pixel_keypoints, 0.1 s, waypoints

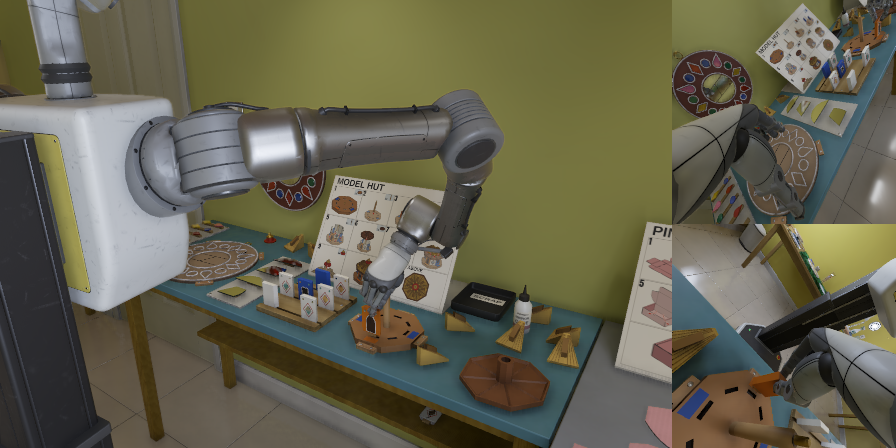R 88 190 1121, -25 83 51, -59 29 -76, 0, tips 17 42 134, 17 62 135, 7 48 68, -11 47 60. L -497 -25 1400, 3 94 33, -91 17 -39, 104, tips 9 10 133, 25 -112 135, 6 -113 135, -11 -113 131. Base. Camera 650, -3 -94 -33

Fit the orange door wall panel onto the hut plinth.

R556561504541621503537626503t503534482i507466481m500499501r500499500 L315423500t500500500m500500500
